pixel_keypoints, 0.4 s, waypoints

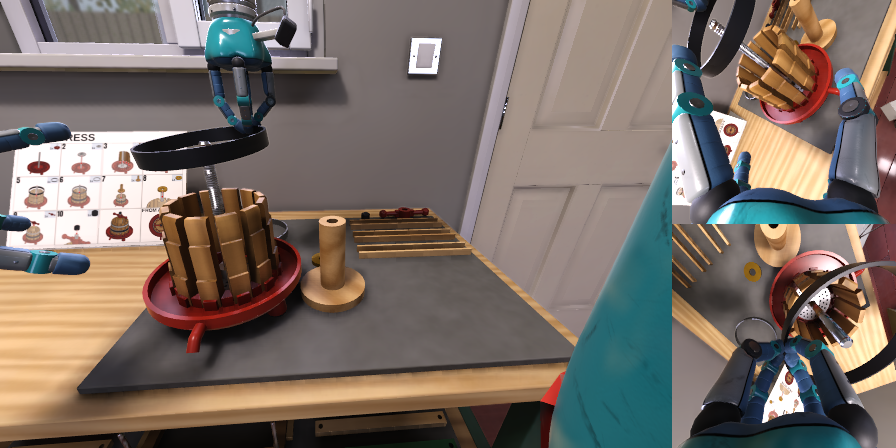R -133 -150 386, 0 91 41, -97 10 -22, 0, tips 0 -6 122, 6 0 122, 0 7 122, -7 0 122. L -262 15 222, 43 19 89, 86 21 -46, 126, tips 0 73 123, 96 0 109, 0 -73 123, -96 0 109. Base. Head -46 24. Camera 298, 0 -91 -41

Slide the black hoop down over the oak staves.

R406281566423408557410409558t499527477i464500465m498462459r537500460 L054477495233560497179498498t500500500i500500500r500500500 B500500500
